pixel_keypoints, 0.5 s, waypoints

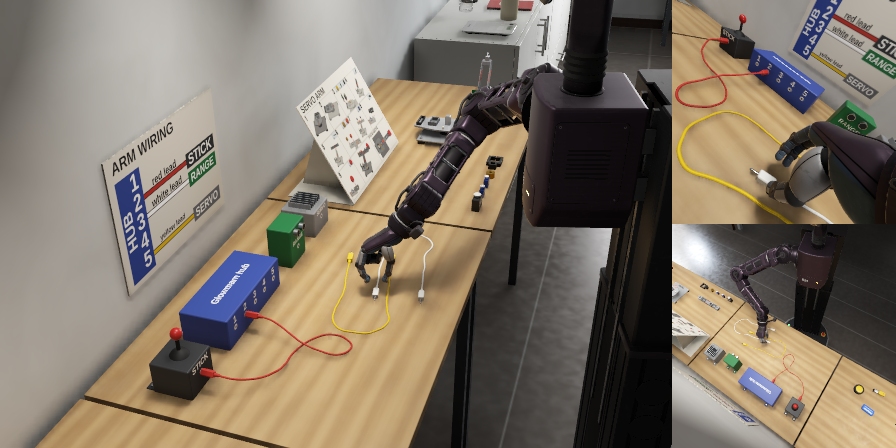R 87 116 1709, 0 95 31, -99 -5 15, 25, tips 12 20 104, 20 58 105, 6 58 105, -8 34 56, -18 33 50. Base. Camera 1003, -4 -87 -50

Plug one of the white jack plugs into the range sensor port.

R539520508550597508527596508t500500500i500500500m500501500r500500500l500500500 B500500500
